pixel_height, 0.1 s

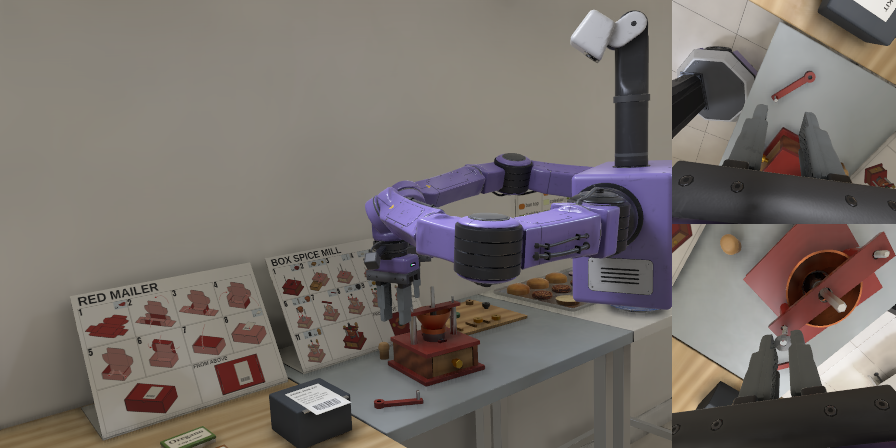R 147 371 1379, 0 100 0, 100 0 -5, 16. L 94 365 1184, 1 100 1, -77 0 64, 34. Base. Camera 568, -1 15 99, 100 7 0

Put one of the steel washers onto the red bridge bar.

R410293191500500500485 L395314204 B500500500
